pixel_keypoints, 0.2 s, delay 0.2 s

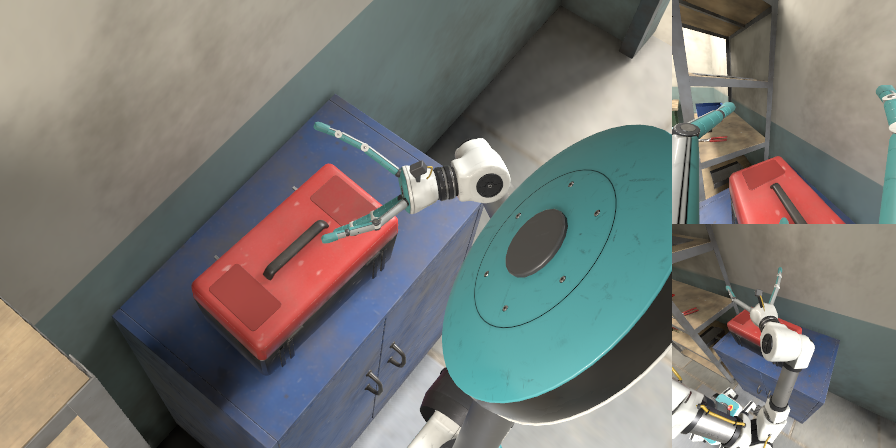R -25 -31 1551, -98 19 -2, -13 -61 79, 175, tips 0 -89 200, 119 69 177, -119 69 177. Base. Camera 2670, 0 -46 -89

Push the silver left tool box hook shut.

R552453500491524500479426500t500500500i500500500m500500500 B500535505
